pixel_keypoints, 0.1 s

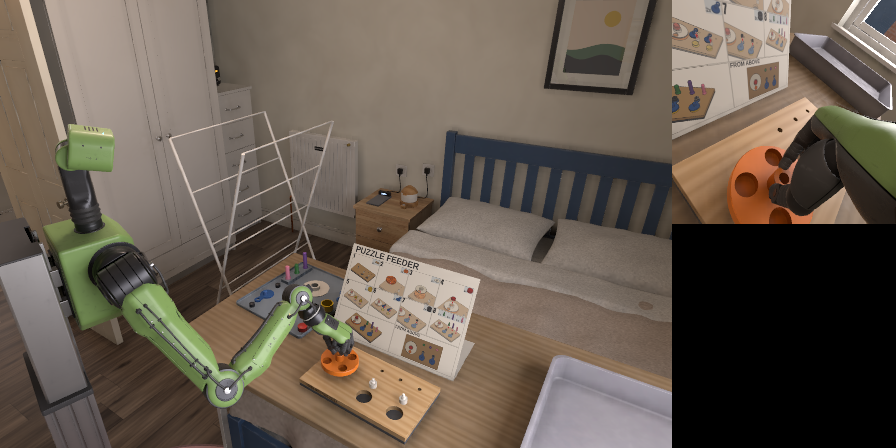R 10 365 1329, 5 86 51, 97 9 -24, 8, tips 15 31 123, 16 64 125, 6 45 62, -10 43 56. Base. Camera 995, -2 -90 -44

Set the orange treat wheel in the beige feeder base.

R501648505499694504505695506t502522492i503478491m500500500r500500500 B500500500
